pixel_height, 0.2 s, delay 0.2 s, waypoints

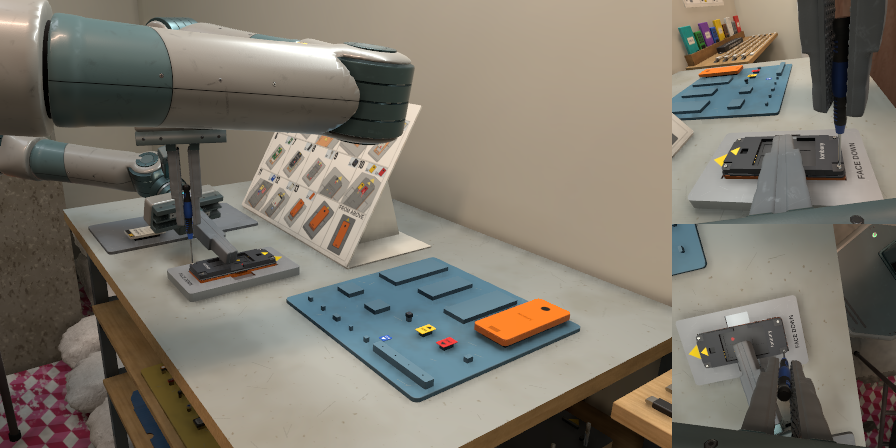R -230 293 876, 0 100 0, -98 0 -22, 13. L -175 363 892, 65 33 -68, -73 0 -69, 0. Base. Camera 402, 0 33 94, 100 0 0

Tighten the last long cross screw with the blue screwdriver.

R189216108500619500488 L227253039501500501500 B500500500
